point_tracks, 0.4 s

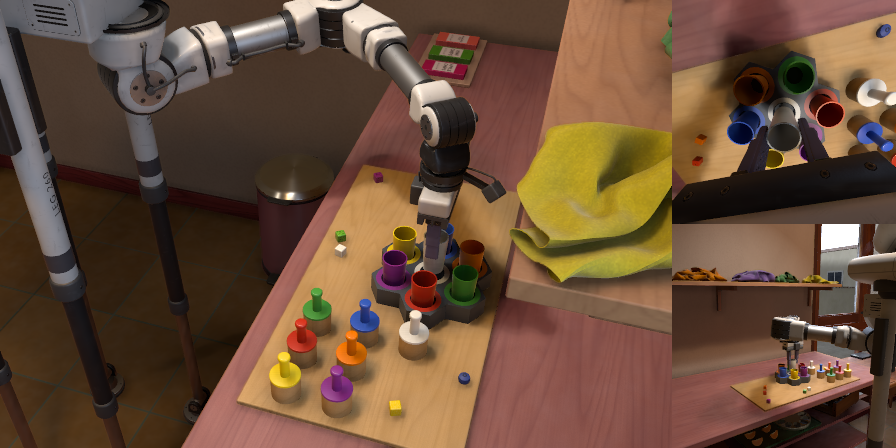R 162 29 1208, 0 78 63, -32 59 -74, 40. Base. Camera 888, 0 -78 -62
0: (440.8, 180.5, 1.133)
1: (438.5, 229.8, 1.231)
2: (430.5, 252.2, 1.186)
base: (0.000, 0.000, 0.000)

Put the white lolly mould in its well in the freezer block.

0: (439.8, 184.1, 1.138)
1: (437.4, 233.4, 1.234)
2: (429.8, 254.9, 1.192)
